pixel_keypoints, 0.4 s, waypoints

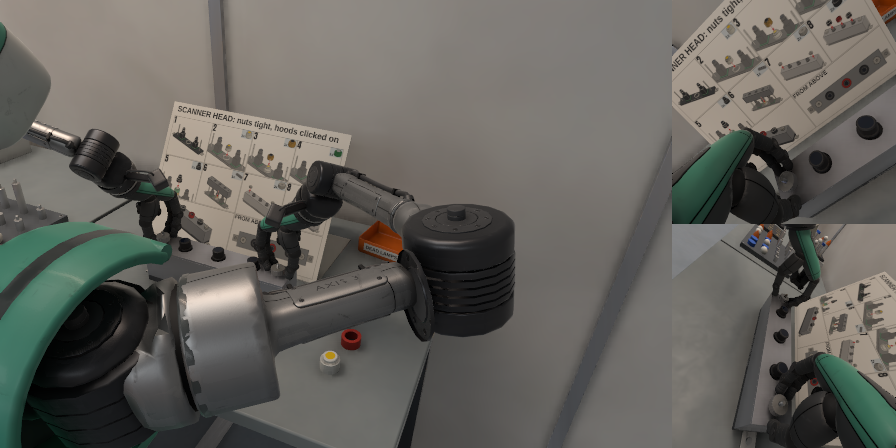R -99 76 876, -4 87 49, -75 -35 56, 30, tips 15 24 124, 23 69 125, 6 69 125, -10 40 66, -21 39 59. L -329 22 944, -6 87 49, -38 44 -82, 30, tips 15 -24 124, 24 -69 126, 6 -69 125, -10 -41 65, -22 -39 59. Base. Camera 598, 5 -87 -50

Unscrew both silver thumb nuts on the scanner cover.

R442474498445577487441551508t500499500i500501500m500500500r500500500l501500499 L319428501312520509341510494t500500500i500500500m500500500r500500500l500501499 B500500500
